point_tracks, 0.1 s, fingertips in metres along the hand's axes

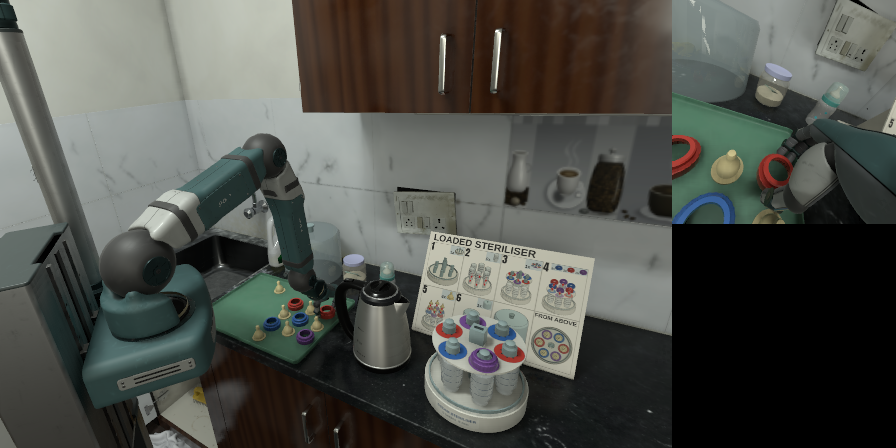R -28 274 1224, -10 81 57, 81 -27 52, 48, tips 15 15 124, 24 78 125, 6 78 125. Base. Camera 752, -7 -92 -38
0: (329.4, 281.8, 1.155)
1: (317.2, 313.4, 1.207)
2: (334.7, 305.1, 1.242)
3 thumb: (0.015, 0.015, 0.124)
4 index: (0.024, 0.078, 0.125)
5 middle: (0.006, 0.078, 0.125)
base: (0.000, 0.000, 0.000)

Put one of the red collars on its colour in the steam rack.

0: (330.3, 271.3, 1.143)
1: (319.9, 302.7, 1.199)
2: (333.7, 296.4, 1.226)
3 thumb: (0.016, 0.026, 0.123)
4 index: (0.023, 0.073, 0.125)
5 middle: (0.006, 0.073, 0.124)
